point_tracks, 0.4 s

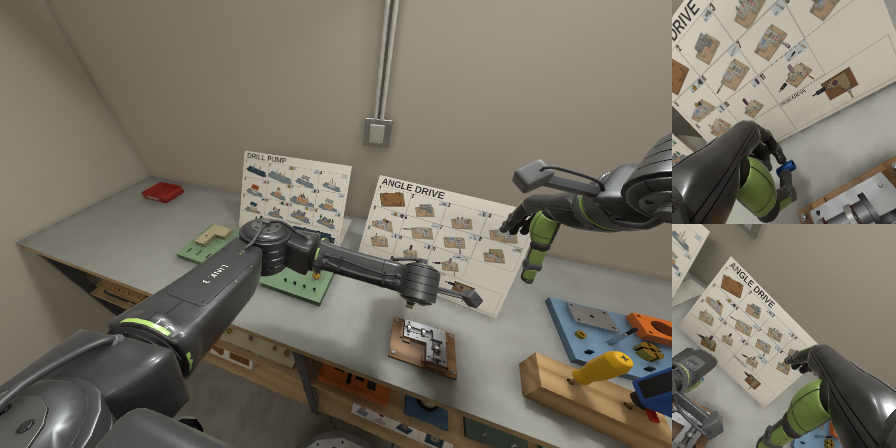R 314 43 388, 0 77 64, 30 -61 73, 96, tips 15 -12 123, 21 106 124, 4 106 125, -13 107 122, -28 104 102. L 198 198 607, -1 77 64, -32 61 -73, 3, tips 18 -33 107, 18 -57 108, 7 -44 64, -10 -42 58, -21 -41 52. Base. Head 18 40. Camera 597, 0 -77 -64
0: (561.4, 187.9, 0.311)
1: (527.3, 274.1, 0.346)
2: (507.8, 227.1, 0.430)
3: (0.015, -0.012, 0.123)
4: (0.021, 0.106, 0.124)
5: (0.004, 0.106, 0.125)
6: (-0.013, 0.107, 0.122)
7: (-0.028, 0.104, 0.102)
10: (418.9, 267.8, 0.530)
11: (407.7, 299.7, 0.599)
12: (408.4, 292.7, 0.615)
13: (0.018, -0.033, 0.107)
14: (0.018, -0.057, 0.108)
15: (0.007, -0.044, 0.064)
16: (-0.010, -0.042, 0.058)
17: (-0.021, -0.041, 0.052)
base: (0.000, 0.000, 0.000)
head: (0.309, 0.697)

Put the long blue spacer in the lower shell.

0: (562.1, 188.1, 0.310)
1: (527.8, 274.4, 0.345)
2: (508.2, 227.3, 0.430)
10: (429.2, 290.7, 0.473)
11: (415.5, 322.5, 0.543)
12: (416.0, 314.8, 0.558)
13: (0.018, -0.036, 0.105)
14: (0.019, -0.053, 0.106)
16: (-0.011, -0.042, 0.057)
